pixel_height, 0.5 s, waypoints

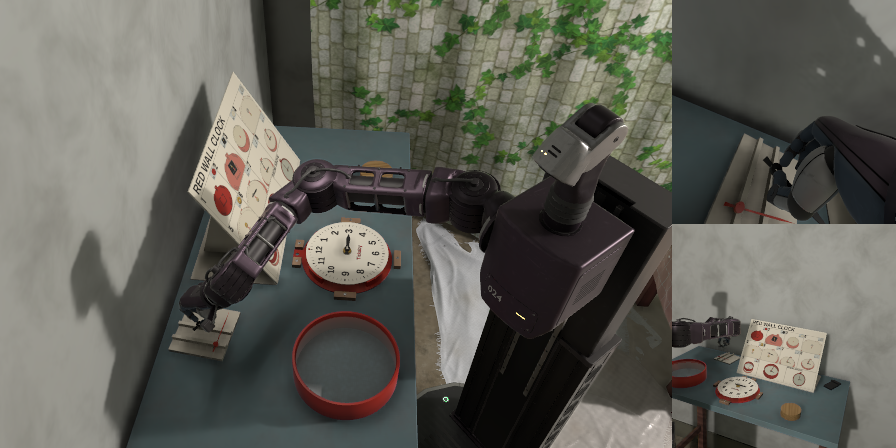R -276 1012 696, 0 100 0, -89 0 46, 2, tips 15 28 91, 15 47 92, 6 37 56, -9 36 49, -18 35 45. Base. Camera 1092, 1 72 70, 100 -1 0

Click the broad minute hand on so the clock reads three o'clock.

R189284205500500500498t500505498i501496498m500501500r500500499l500500500 B500500500
